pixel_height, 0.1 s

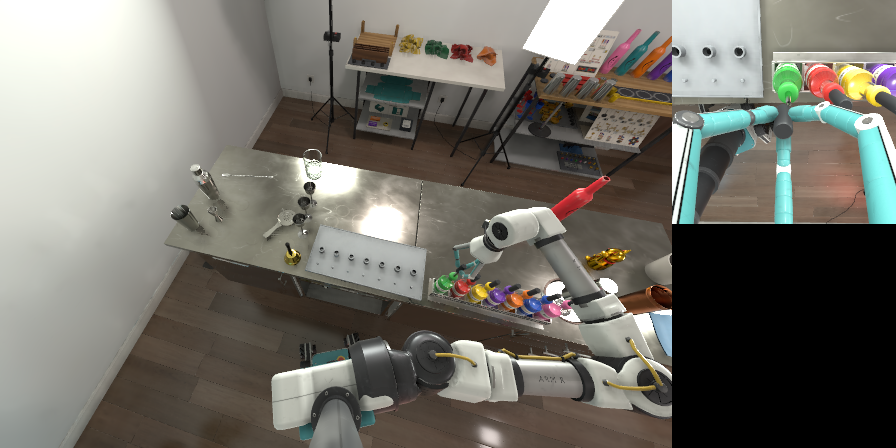R 430 852 312, -1 100 0, 71 1 -71, 12, tips 0 -13 198, 10 6 199, -11 6 199. Base. Camera 1143, -1 87 50, 100 1 0

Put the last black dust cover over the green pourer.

R463267293500500499488t500509497i486492494m513494495 B500500500
